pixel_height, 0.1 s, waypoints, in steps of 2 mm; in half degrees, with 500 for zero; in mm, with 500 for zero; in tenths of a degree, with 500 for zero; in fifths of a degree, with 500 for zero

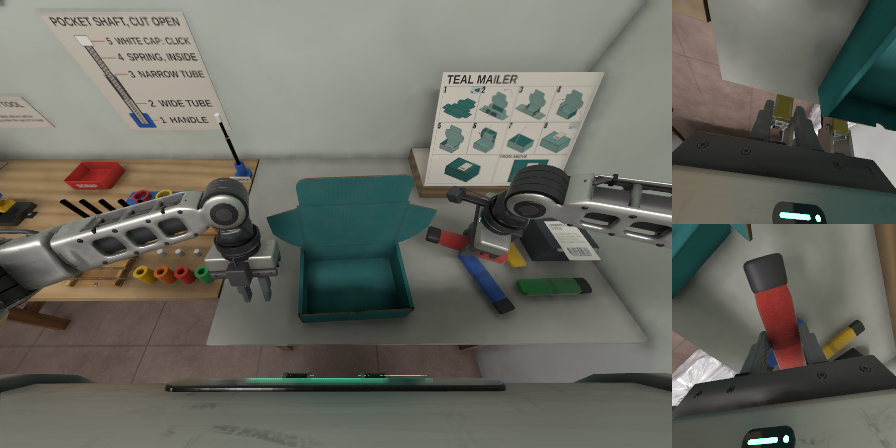R 299 442 257, 7 98 17, 38 -19 91, 40. L -157 447 142, 2 94 -34, 100 0 5, 28. Base. Head 0 55. Camera 1325, 0 82 57, 100 0 0

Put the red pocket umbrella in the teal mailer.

R452255441500487500492 L257293439500500500500 B501500500 E495496
